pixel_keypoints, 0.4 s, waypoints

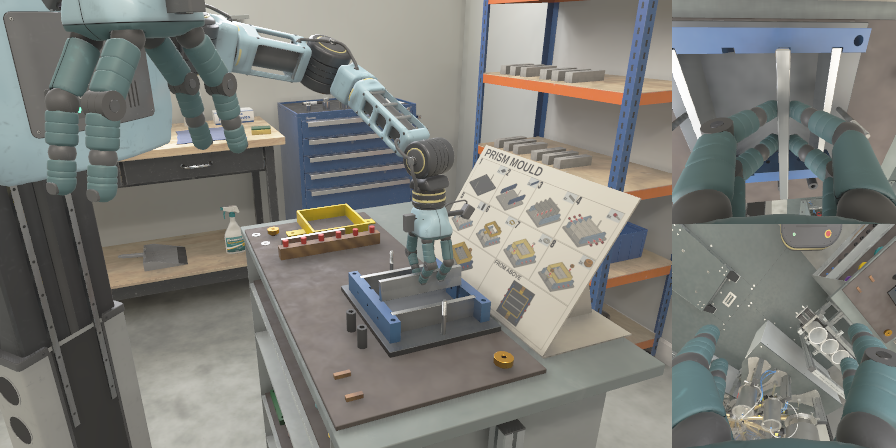R -127 -51 368, 3 93 37, 46 -34 82, 112, tips 19 -66 131, 19 66 131, -19 66 131, -19 -66 131. L 175 95 960, 6 95 29, 30 26 -92, 3, tips 19 9 130, 19 -10 130, -19 -10 130, -19 10 130. Base. Camera 539, -3 -93 -37

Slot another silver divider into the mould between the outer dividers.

R293127498244428499382365499 L593487492593580502590574497t500477487i500535475m500535476r500467477 B500500500
